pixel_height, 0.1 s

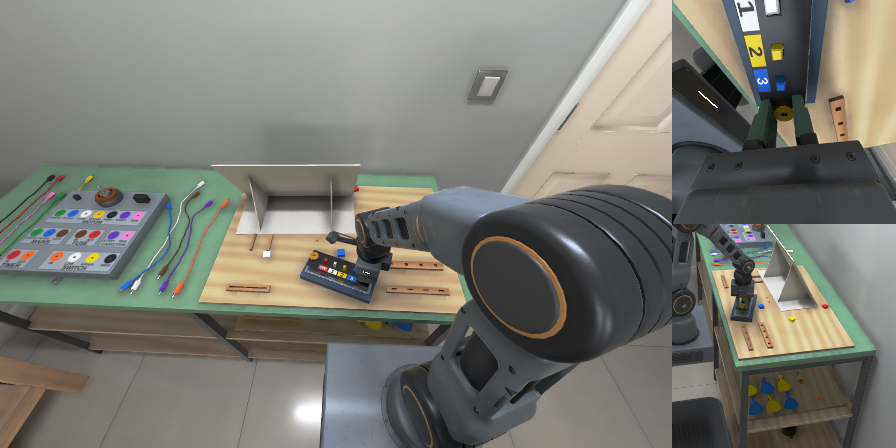R 81 575 315, 0 100 0, 28 0 96, 23. Base. Head 2 50. Camera 661, 0 77 64, 100 0 0

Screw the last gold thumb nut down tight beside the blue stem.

R366273085500501500515 B500500500
